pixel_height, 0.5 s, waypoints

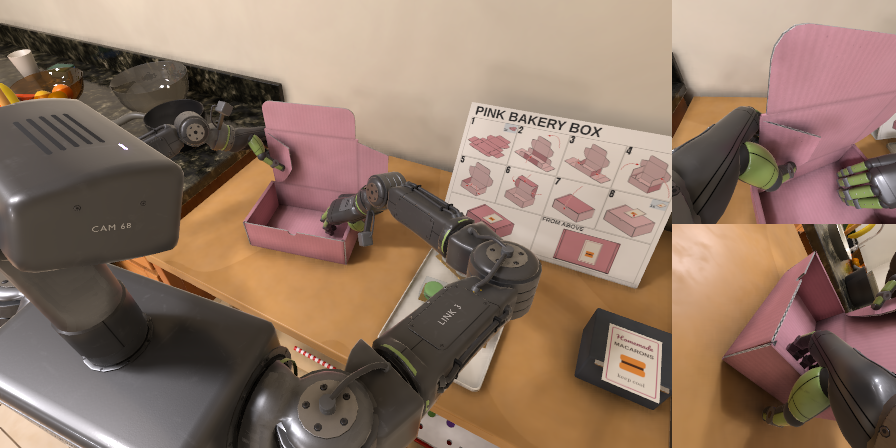R -17 696 687, 11 96 28, -94 1 33, 72, tips 15 2 124, 20 90 125, 4 89 125, -13 84 122, -27 86 109. L -164 564 812, 65 70 -28, -41 1 -91, 15, tips 13 -31 124, 21 -61 125, 4 -60 125, -12 -61 120, -27 -59 109. Base. Camera 714, -5 69 72, 100 7 0

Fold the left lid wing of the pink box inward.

R348236009498500497499t500500500i501498501m500499500r500500500l500500500 L269146185500501500513t503510500i500491500m500489500r500489501l499486501 B500500500
